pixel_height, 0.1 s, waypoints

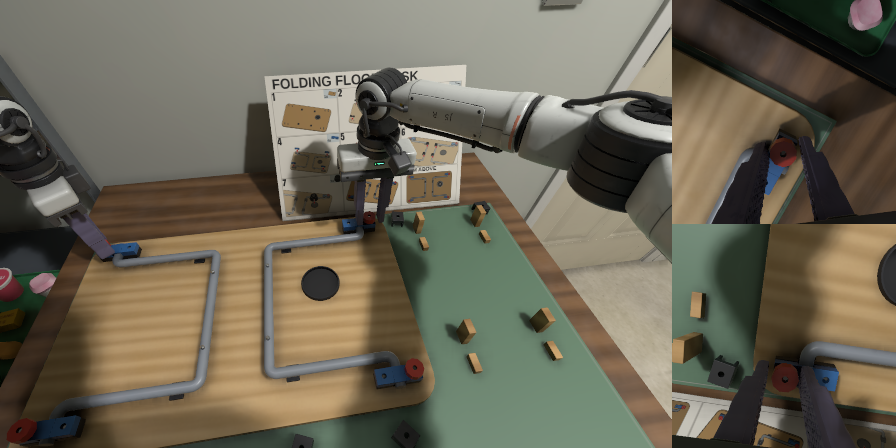R 70 480 455, 1 100 -1, -99 1 -15, 33. L -449 478 379, 0 100 0, -70 1 72, 33. Base. Camera 539, 0 74 67, 100 0 0

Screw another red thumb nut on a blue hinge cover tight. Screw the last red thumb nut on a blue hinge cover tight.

R368215060500425500500 L099244060501426500500 B500500500
